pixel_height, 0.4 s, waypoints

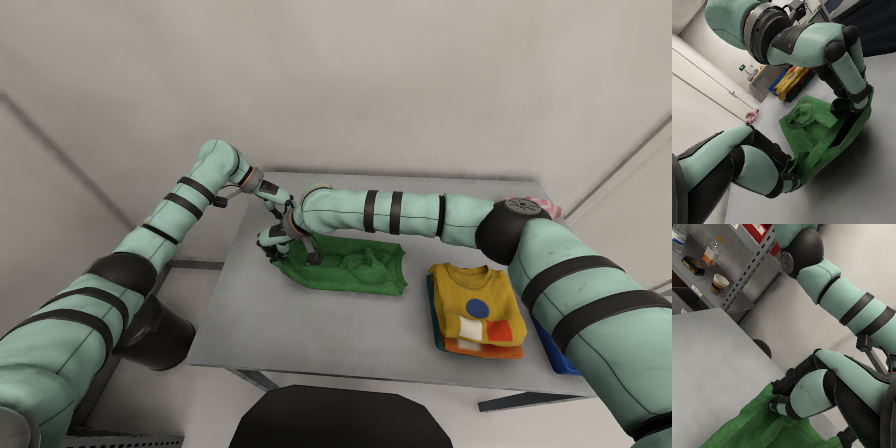R -142 489 309, -11 99 2, -99 -11 10, 0, tips 12 30 105, 21 38 104, 3 41 105. L -131 489 427, 13 99 -2, -99 13 11, 2, tips 13 -29 105, 19 -42 105, 3 -44 106. Base. Camera 592, -1 77 64, 100 1 0

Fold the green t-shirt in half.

R283253120499500503500t503518493i494491496m501495497 L293214120500500503498t501479492i497513494m501507496 B500500500
